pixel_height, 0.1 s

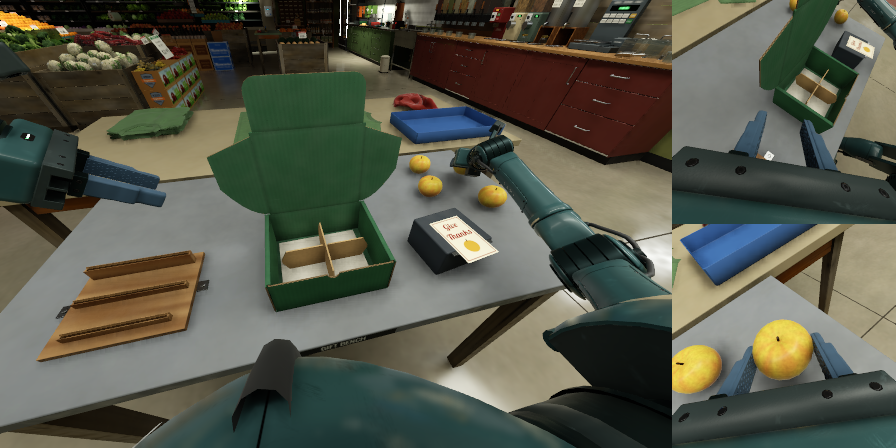R 421 360 663, 24 58 77, 95 0 -30, 67. L -262 180 264, 59 67 46, 62 0 -79, 44. Base. Head -13 43. Camera 415, 0 69 73, 100 0 0

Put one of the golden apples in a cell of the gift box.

R465164075500498498495 L149188234 B500500500
